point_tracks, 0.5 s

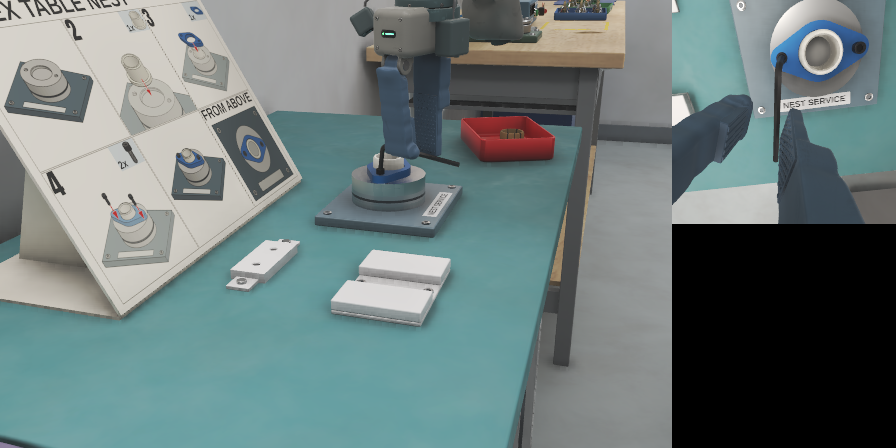R 97 -88 812, 3 94 35, 70 -27 66, 28. Camera 297, -2 -94 -35
0: (424.6, 31.5, 0.770)
1: (409.7, 147.9, 0.796)
2: (436.7, 139.1, 0.828)

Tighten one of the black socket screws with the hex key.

0: (438.6, 44.8, 0.769)
1: (423.2, 160.7, 0.796)
2: (449.7, 151.5, 0.827)
